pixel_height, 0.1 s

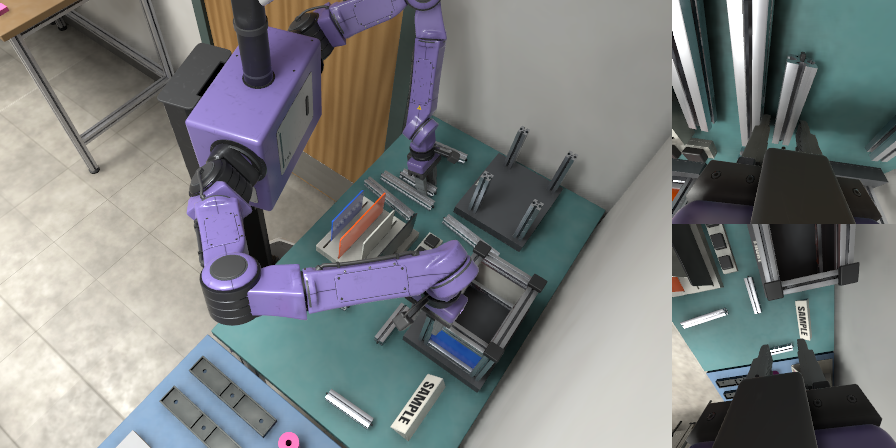R 184 942 384, 1 100 0, 78 0 -62, 38. L 275 1217 903, 22 96 -17, 62 0 79, 38. Base. Camera 1239, 1 84 54, 100 -1 0

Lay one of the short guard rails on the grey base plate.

R426318297 L426185022500500500462 B500500500
